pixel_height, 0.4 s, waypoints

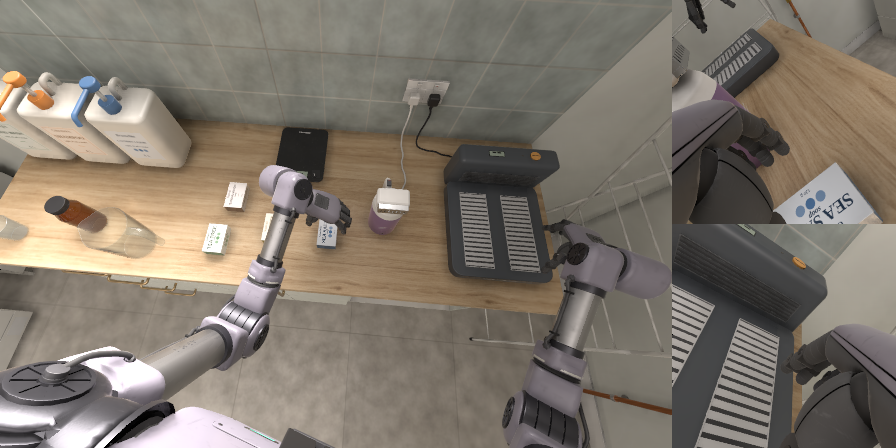R 552 677 195, 0 100 0, 36 0 93, 96, tips 15 -12 123, 26 105 124, 5 106 125, -16 106 122, -40 102 103. L -26 734 280, 1 100 0, -99 1 16, 88, tips 15 5 124, 25 -98 126, 5 -98 125, -15 -99 122, -38 -96 106. Base. Camera 817, 0 93 36, 100 0 0

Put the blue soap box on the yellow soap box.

R547248140500500500500 L326227064500499500494t500496500i500504500m500504500r500504500l501503501 B500500500
